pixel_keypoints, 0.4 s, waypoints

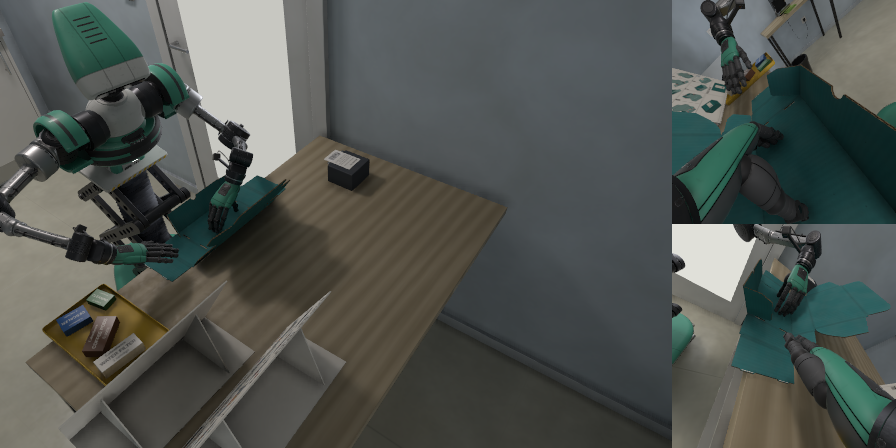R -570 137 1414, 8 69 71, 80 -47 37, 31, tips 55 104 74, 27 145 95, 4 154 102, -18 145 97, -40 123 85. L -381 -21 1626, 0 74 67, 58 -55 61, 96, tips 15 9 123, 21 -106 124, 4 -106 126, -12 -107 122, -28 -104 102. Base. Camera 1931, -1 -73 -69

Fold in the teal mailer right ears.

R317565490322610491338597491t500500500i501500499m500499500r500500500l500500500 L382452502400478503377506504t500499500i501499500m499499501r500500500l501500500 B500500500
